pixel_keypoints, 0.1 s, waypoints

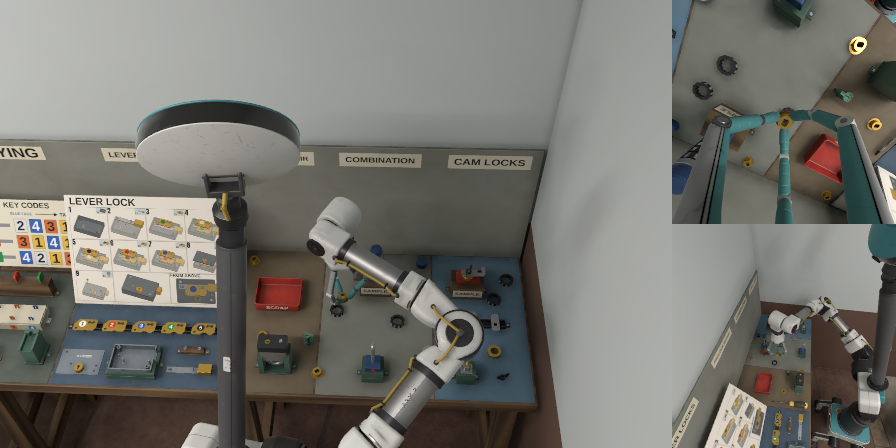R 19 180 1950, 3 66 75, -100 -1 5, 18, tips 0 -13 199, 14 9 199, -14 9 199. Base. Camera 1668, -3 -67 -74

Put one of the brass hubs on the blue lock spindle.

R532613423537658427527658426t500507498i492495497m508495497 B500499500
